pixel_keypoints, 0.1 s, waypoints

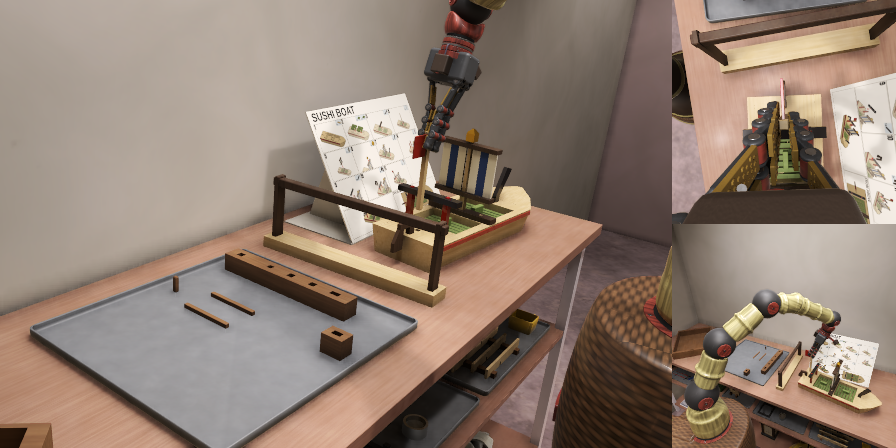R 185 -167 1365, -29 95 9, -74 -29 61, 8. Camera 562, 8 -93 -35

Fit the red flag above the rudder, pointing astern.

R609304505595391508587389504
